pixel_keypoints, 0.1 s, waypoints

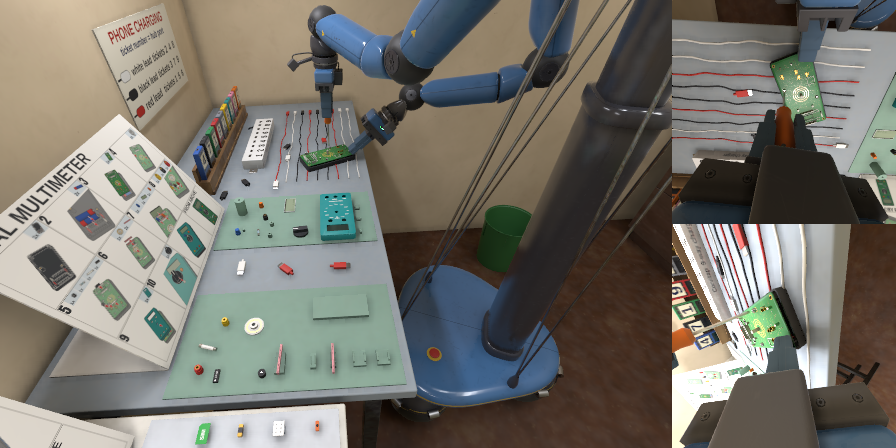R 53 -232 1004, -72 57 39, 68 51 52, 0. L -25 -331 959, 2 76 65, -9 65 -75, 23. Base. Camera 509, -4 -76 -65

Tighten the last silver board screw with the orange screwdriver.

R545349504513385502519394507 L488266502492333511489329492 B500500500
